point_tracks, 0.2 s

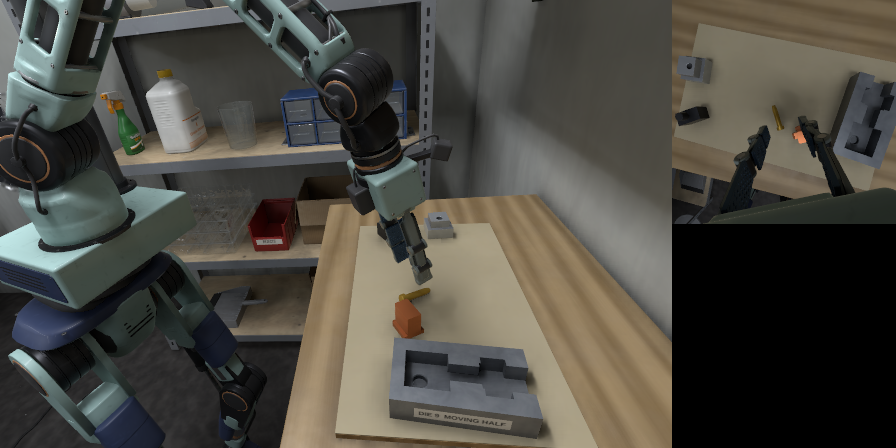R 117 57 562, 34 76 56, 36 44 -82, 52. Camera 459, -10 -86 -50
0: (390.0, 198.3, 0.495)
1: (397.4, 247.4, 0.592)
2: (421.9, 271.4, 0.532)

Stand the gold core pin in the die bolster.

0: (404.6, 196.6, 0.511)
1: (399.8, 250.0, 0.603)
2: (424.8, 273.2, 0.544)
